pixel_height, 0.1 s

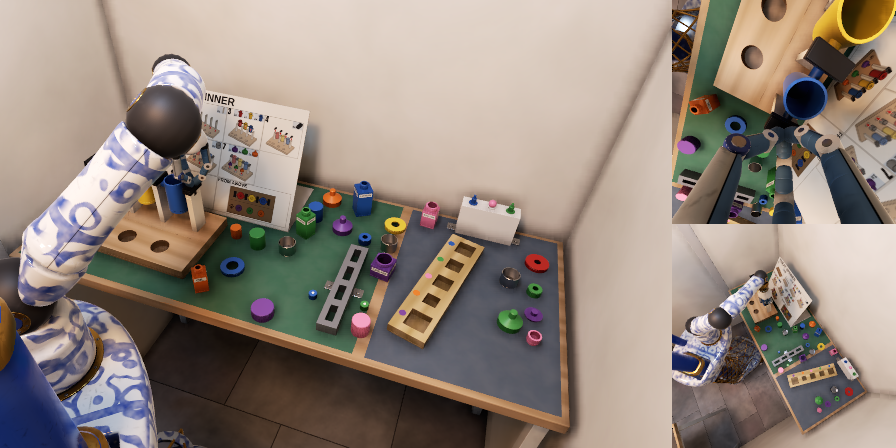R -293 671 904, 0 100 1, 34 -1 94, 0, tips 0 -7 146, 6 4 146, -6 3 146. Base. Camera 838, 3 66 75, 100 -5 0

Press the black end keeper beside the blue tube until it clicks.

R192185150499500500501t500509496i488493494m512493494 B500500500
